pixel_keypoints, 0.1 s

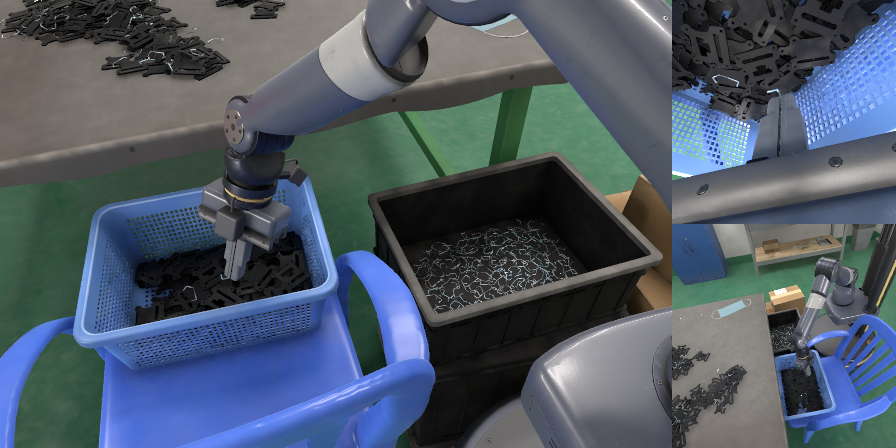R -143 64 736, -23 82 52, 88 41 -24, 0. Camera 1117, -6 -71 -70

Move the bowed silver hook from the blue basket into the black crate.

R416449493
